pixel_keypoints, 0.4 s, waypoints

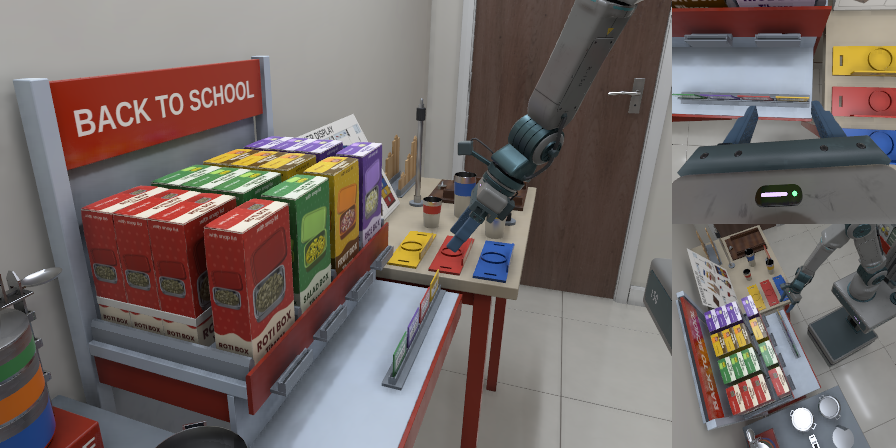R 226 23 968, -50 75 43, 28 -34 90, 72. Base. Camera 478, -2 -94 -35

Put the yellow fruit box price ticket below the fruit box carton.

R658486526615568535623540529 B500500500
